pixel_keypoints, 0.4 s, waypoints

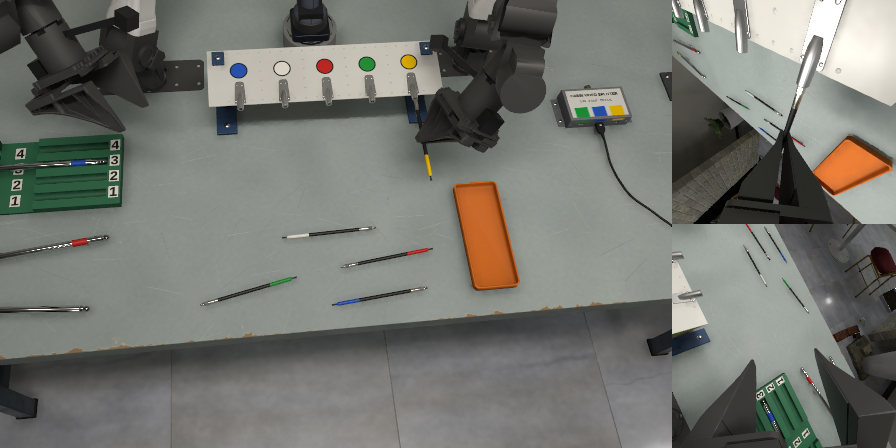R -292 -159 879, 39 78 49, -17 58 -79, 75. L 136 -138 975, -55 66 51, 78 18 60, 5. Camera 940, 5 -42 -91

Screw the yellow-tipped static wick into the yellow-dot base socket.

R245214500308310500280354500 L644285513592372504580361494
